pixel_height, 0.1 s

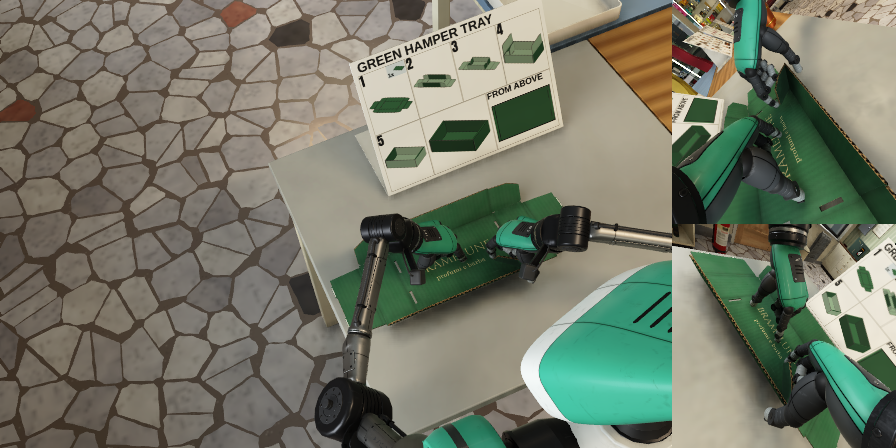R 182 1289 742, 3 100 -4, -73 5 68, 49, tips 15 3 124, 15 92 125, 6 43 75, -10 40 66, -22 39 60. L 44 1312 759, -3 100 1, -93 -2 -37, 60, tips 14 2 126, 14 -101 125, 6 -45 63, -10 -42 56, -22 -42 51. Base. Camera 1327, -10 83 55, 99 12 0

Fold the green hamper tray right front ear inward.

R511266037500501500500t500500500i500500500m500501500r500500500l500500500 L437271004498500502485t502494501i502512503m500500500r500501501l500500500 B500500500
